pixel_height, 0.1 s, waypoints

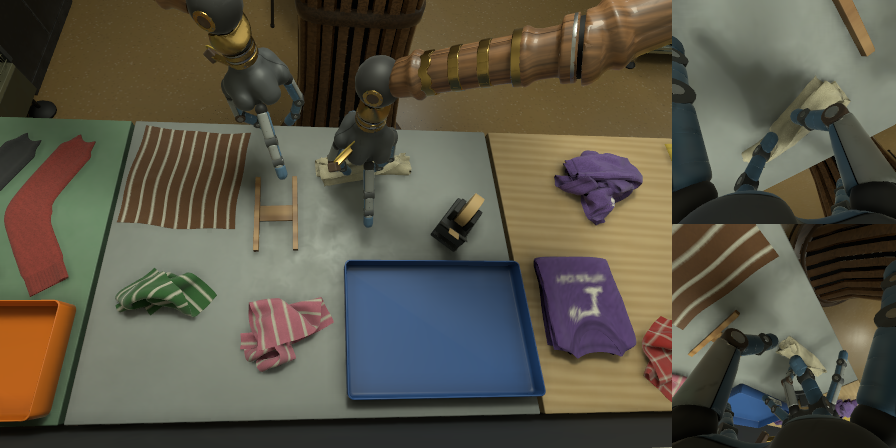R -86 659 506, 24 97 0, 95 -24 18, 31, tips 0 -25 179, 146 0 157, 0 25 179, -146 0 158. L 107 744 444, 1 100 0, -99 1 -10, 34, tips 0 27 179, 146 0 158, 0 -27 179, -146 0 157. Base. Camera 800, 6 93 37, 100 -7 0

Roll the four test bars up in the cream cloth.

R276121142500500501501t500500500i500500500m500501500r501500501 L356169052501501501499t500500500i500500500m500498500r500500500 B500499500
